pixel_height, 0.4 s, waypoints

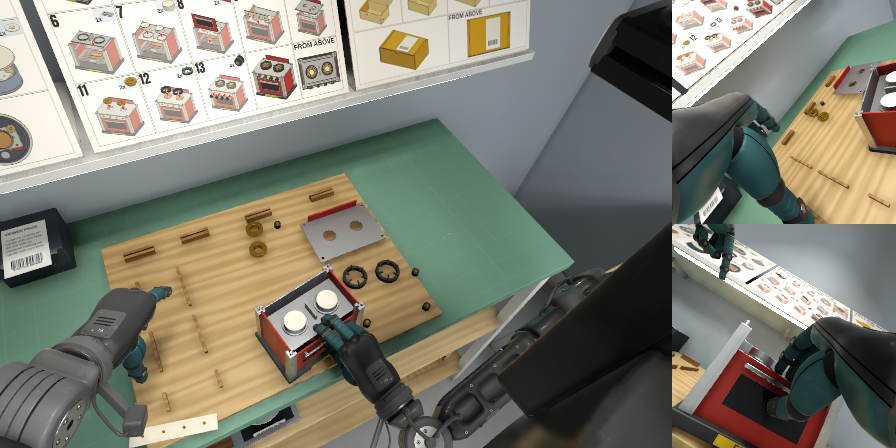R 45 709 306, -54 50 68, -31 -87 39, 30, tips 15 24 125, 24 69 125, 6 69 125, -10 40 66. L -202 588 252, 3 97 25, -11 26 -96, 72, tips 15 12 123, 15 -106 124, 6 -44 74, -10 -40 66. Base. Camera 798, 7 79 61, 100 -9 0

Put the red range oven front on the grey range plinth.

R334341108500500500499t500500499i500500500m500500500r500500500 L159358166493491500470t500480495i500522491m500500500r500500500 B499500500
